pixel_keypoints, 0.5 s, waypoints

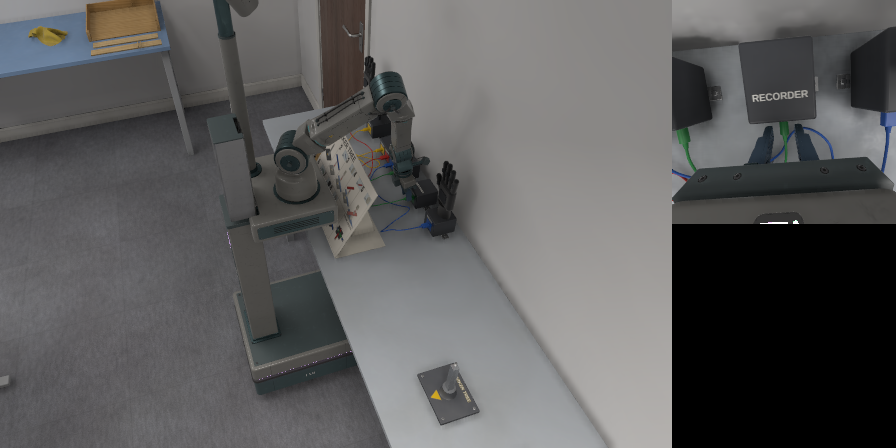R 272 -113 2066, 19 64 74, 31 68 -66, 30. Base. Camera 1465, -2 -69 -72

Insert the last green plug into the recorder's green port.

R558385448560415451565427450 B500500500
